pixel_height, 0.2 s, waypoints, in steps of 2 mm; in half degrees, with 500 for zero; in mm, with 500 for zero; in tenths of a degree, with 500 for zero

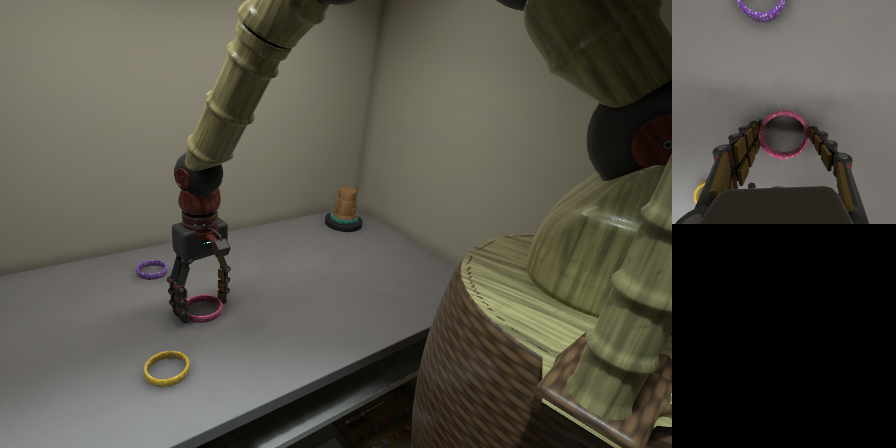R -211 552 735, 0 100 0, 72 0 70, 78. Base. Camera 1432, 5 43 90, 99 -11 0

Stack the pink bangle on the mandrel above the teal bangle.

R204299441500500500492 B500500500
